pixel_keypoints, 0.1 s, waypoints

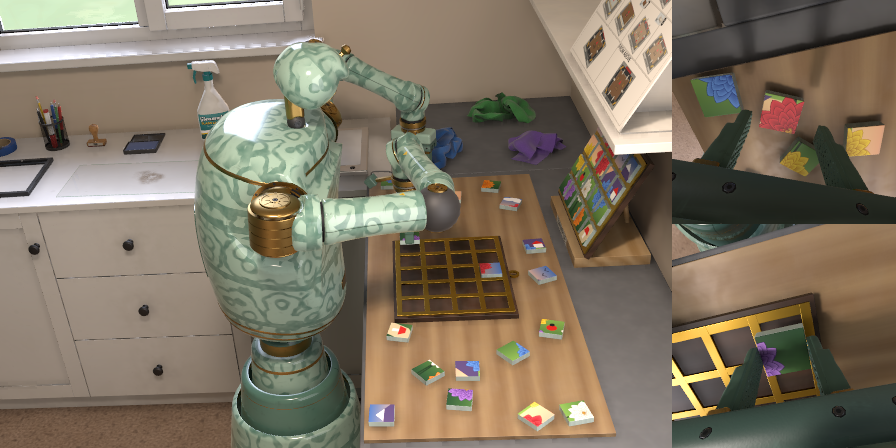R 173 20 2014, 8 87 49, 5 -50 87, 46. L 212 -142 2288, 8 87 49, 89 16 -44, 64. Base. Camera 1099, -8 -86 -50

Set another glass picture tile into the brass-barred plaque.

R569444499572521501571502498 L576358500592423500563417500 B500500500
